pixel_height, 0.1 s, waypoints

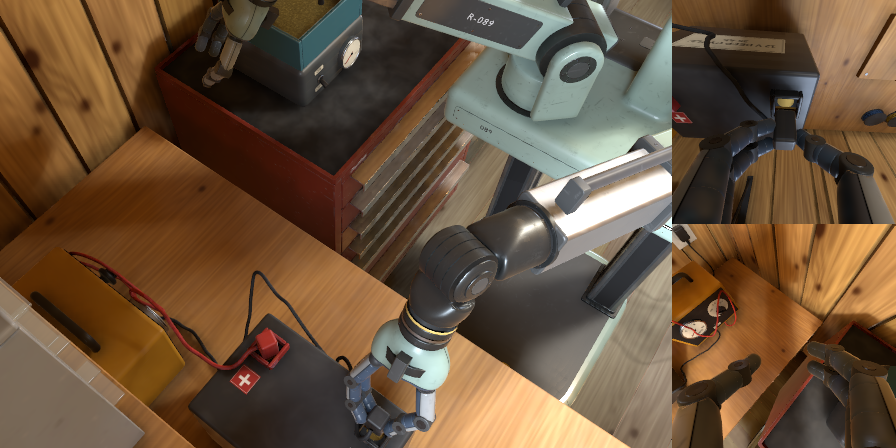R -196 706 706, -57 82 -7, -12 0 99, 50, tips 0 -34 145, 12 33 147, -12 33 147. L 49 777 188, -29 87 -40, 81 -1 -59, 18, tips 0 19 145, 12 -17 146, -12 -17 146. Camera 1030, 0 86 51, 100 0 0

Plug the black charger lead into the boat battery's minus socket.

R208061324500499500501t500499501i500500500m500500500 L376419243500500500485t500483493i500513495m500513495
